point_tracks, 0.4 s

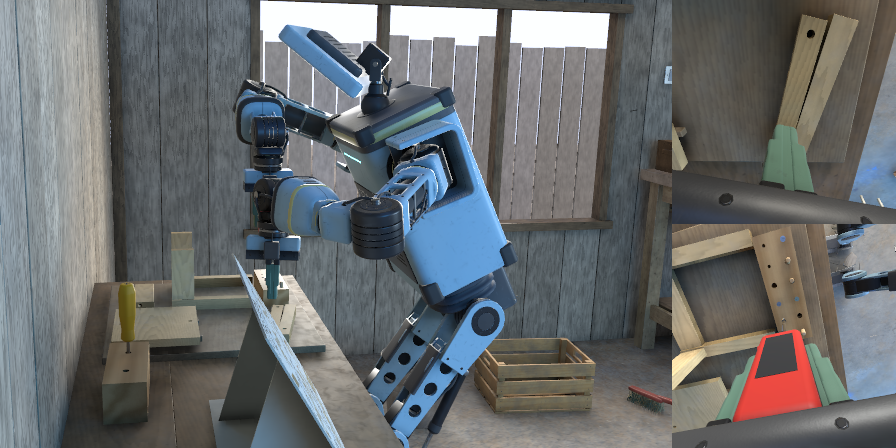R -159 -7 1917, -2 98 21, 98 -2 20, 42. L -135 146 1741, -3 100 8, 100 3 -1, 0. Base. Camera 1405, 2 -98 -21
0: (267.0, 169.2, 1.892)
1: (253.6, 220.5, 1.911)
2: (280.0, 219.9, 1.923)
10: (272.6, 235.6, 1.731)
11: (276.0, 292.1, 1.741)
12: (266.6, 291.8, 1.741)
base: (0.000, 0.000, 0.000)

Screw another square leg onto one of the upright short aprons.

0: (266.9, 169.8, 1.892)
1: (256.0, 221.1, 1.912)
2: (277.5, 220.6, 1.922)
10: (272.4, 235.7, 1.731)
11: (275.8, 292.2, 1.741)
12: (266.4, 291.9, 1.741)
